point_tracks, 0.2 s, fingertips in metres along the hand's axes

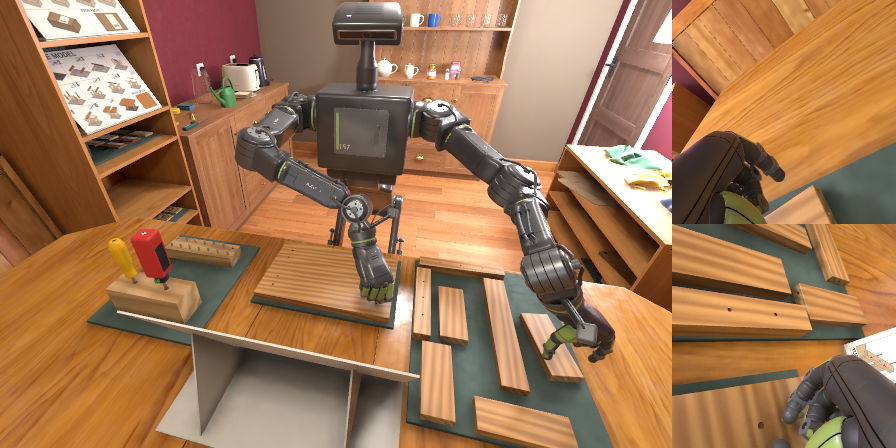R 89 175 795, -14 80 59, 52 57 -64, 5, tips 18 33 107, 18 63 110, 7 43 74, -10 40 66, -21 39 59. L 451 252 620, 1 83 56, -100 -4 7, 45, tips 15 -5 124, 15 -88 126, 6 -43 75, -9 -40 66, -22 -39 60. Base. Camera 1397, 0 -83 -56
0: (382.0, 258.7, 0.724)
1: (368.2, 290.8, 0.803)
2: (374.3, 298.1, 0.787)
3 thumb: (0.018, 0.033, 0.107)
4 index: (0.018, 0.063, 0.110)
5 middle: (0.007, 0.043, 0.074)
6 ring: (-0.010, 0.040, 0.066)
7 little: (-0.021, 0.039, 0.059)
10: (598.4, 312.2, 0.553)
11: (552.5, 353.3, 0.623)
12: (588.3, 355.6, 0.618)
13 thumb: (0.015, -0.005, 0.124)
14 index: (0.015, -0.088, 0.126)
15 middle: (0.006, -0.043, 0.075)
16 ring: (-0.009, -0.040, 0.066)
17 little: (-0.022, -0.039, 0.060)
base: (0.000, 0.000, 0.000)

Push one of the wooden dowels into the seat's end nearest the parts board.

0: (382.8, 252.8, 0.714)
1: (368.7, 285.9, 0.793)
2: (374.8, 293.2, 0.777)
4 index: (0.017, 0.063, 0.110)
6 ring: (-0.010, 0.040, 0.065)
10: (598.5, 312.3, 0.554)
11: (552.7, 353.4, 0.623)
12: (588.3, 355.6, 0.618)
14 index: (0.015, -0.089, 0.126)
15 middle: (0.006, -0.043, 0.074)
17 little: (-0.021, -0.039, 0.060)
